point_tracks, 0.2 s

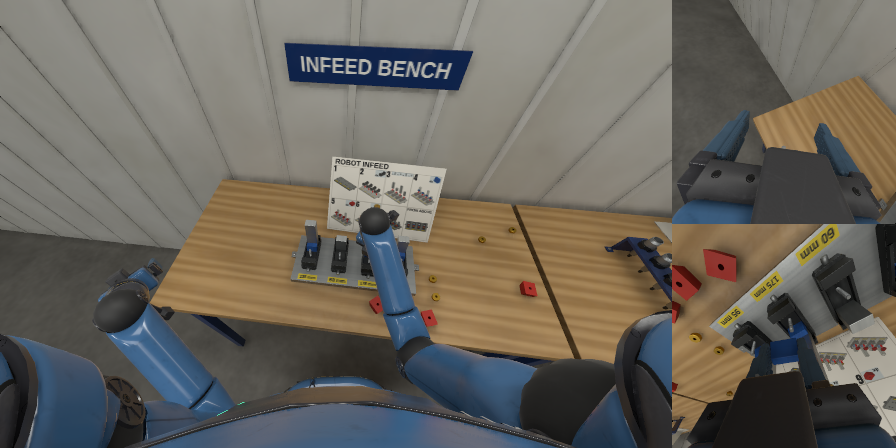R 123 92 804, 13 43 89, -84 -43 33, 38. L -517 137 632, -56 -9 82, 68 -61 40, 94. Base. Camera 851, 0 -61 -80
0: (373.0, 237.2, 0.697)
1: (380.5, 255.3, 0.795)
2: (364.9, 247.0, 0.814)
10: (128.4, 291.1, 0.534)
11: (156.0, 261.4, 0.655)
12: (111.1, 292.3, 0.609)
base: (0.000, 0.000, 0.000)

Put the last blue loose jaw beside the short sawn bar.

0: (356.9, 232.5, 0.707)
1: (359.7, 246.5, 0.814)
2: (354.0, 244.7, 0.818)
10: (128.4, 291.2, 0.533)
11: (155.9, 261.5, 0.655)
12: (111.1, 292.4, 0.609)
